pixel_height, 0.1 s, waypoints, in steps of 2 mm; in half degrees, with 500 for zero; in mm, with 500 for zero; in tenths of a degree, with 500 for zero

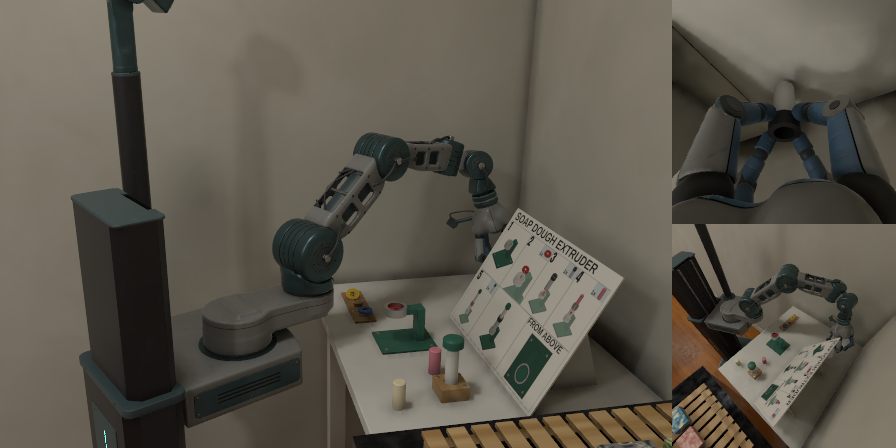R 418 629 1594, 32 94 -11, 86 -24 46, 35, tips 0 -26 157, 27 0 157, 0 28 157, -28 0 157. Base. Camera 1585, 0 31 95, 100 0 0

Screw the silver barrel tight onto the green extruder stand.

R494261479500499500485t500513494i480500490m500479490r520500491
